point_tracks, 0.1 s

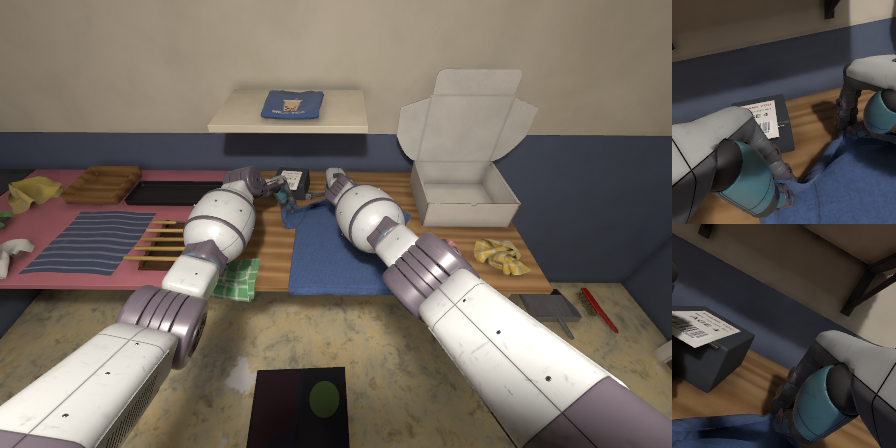R -17 -112 1116, -9 39 92, 4 -92 39, 0, tips 20 46 153, 30 63 155, 6 63 153. L -156 -61 1062, 38 64 67, 3 72 -69, 0, tips 18 -46 154, 31 -61 154, 6 -63 153. Base. Head 0 43. Camera 1504, 0 -73 -68
0: (333.4, 175.4, 1.006)
1: (330.3, 195.1, 1.112)
2: (330.6, 190.3, 1.120)
3: (0.020, 0.046, 0.153)
4: (0.030, 0.063, 0.155)
5: (0.006, 0.063, 0.153)
10: (273.0, 180.5, 0.981)
11: (290.4, 207.4, 1.055)
12: (290.9, 203.6, 1.068)
13: (0.018, -0.046, 0.154)
14: (0.031, -0.061, 0.154)
15: (0.006, -0.063, 0.153)
base: (0.000, 0.000, 0.000)
head: (-0.001, 0.752)

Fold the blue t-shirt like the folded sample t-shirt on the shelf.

0: (333.4, 174.2, 1.004)
1: (330.2, 197.4, 1.104)
2: (330.7, 186.1, 1.123)
3: (0.021, 0.032, 0.152)
4: (0.030, 0.084, 0.155)
5: (0.006, 0.078, 0.153)
10: (272.9, 180.5, 0.981)
11: (290.4, 207.4, 1.055)
12: (290.8, 203.5, 1.068)
13: (0.023, -0.066, 0.148)
14: (0.029, -0.051, 0.150)
15: (0.007, -0.060, 0.152)
head: (-0.003, 0.752)
